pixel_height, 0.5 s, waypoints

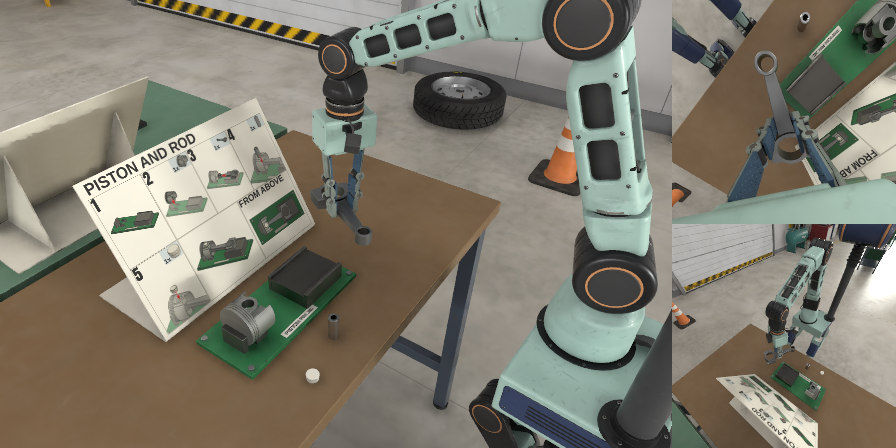R 15 569 829, -1 100 0, -91 -1 -40, 28. Base. Camera 728, 0 60 80, 100 -1 0

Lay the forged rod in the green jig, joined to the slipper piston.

R315223140500570501472 B500500500
